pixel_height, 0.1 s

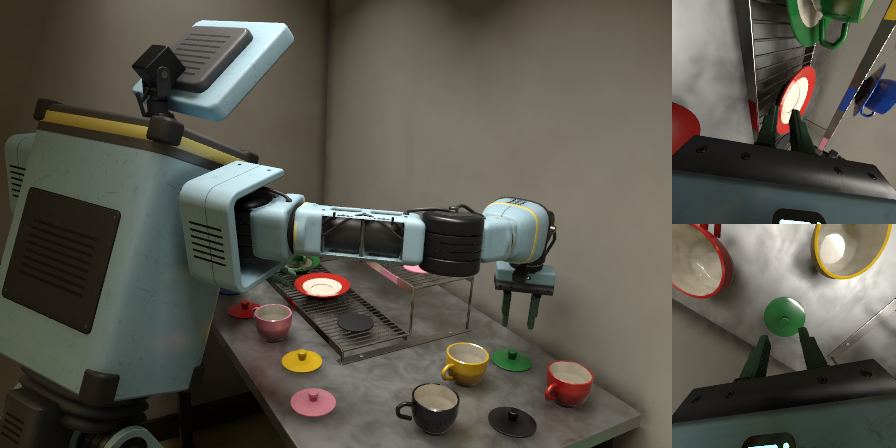R 394 564 1077, 0 100 -1, -98 0 20, 40. L -99 591 1318, 80 56 20, 54 -83 14, 17. Base. Camera 666, 1 32 95, 100 -3 0

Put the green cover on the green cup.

R516323094500500500500 L282264099499495502506 B500500500
